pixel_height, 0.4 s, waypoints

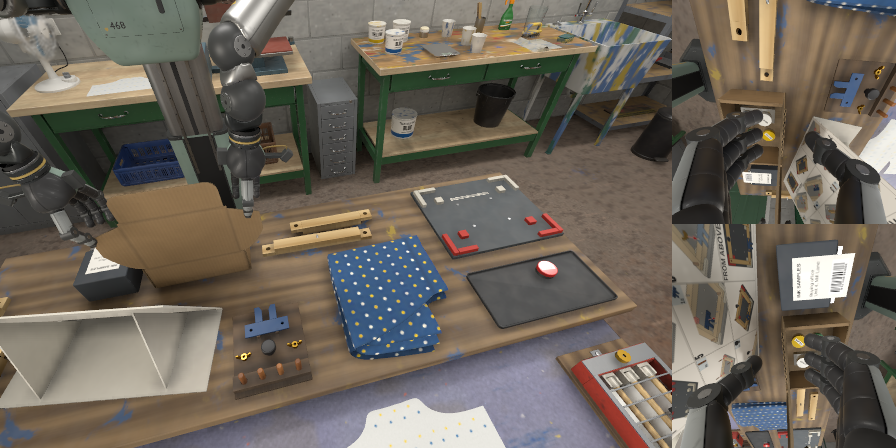R -514 482 477, 17 98 4, -24 0 97, 48, tips 0 -35 145, 23 31 147, 0 31 147, -23 31 147. L -206 478 555, -17 98 -5, 24 0 -97, 48, tips 0 34 145, 23 -32 146, 0 -32 146, -23 -32 146. Base. Camera 717, -1 71 71, 100 1 0

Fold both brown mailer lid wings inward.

R106239195500500501481t500511500i500491499m500491499r500491499 L247214198500501500488t500493500i500507501m500507501r500508500 B500500500
